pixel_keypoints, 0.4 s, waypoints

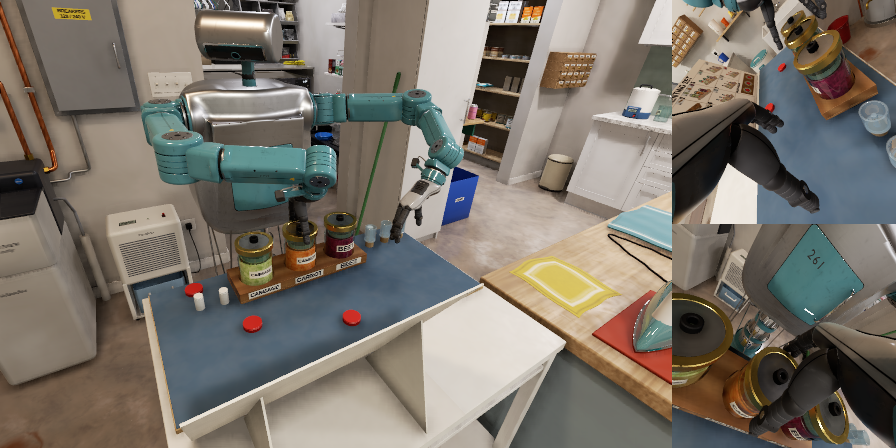R -91 9 863, -3 87 49, -36 -47 80, 96, tips 15 -13 123, 21 103 125, 4 107 125. L 192 14 928, -5 87 49, 69 -32 65, 96, tips 15 13 123, 21 -106 124, 4 -107 125. Base. Camera 1480, 4 -87 -49

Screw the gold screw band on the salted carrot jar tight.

R462437501469519508458490494t500517501i500491500m500489500 L577445500581496499557517500t500500500i500500500m501499500 B500501500
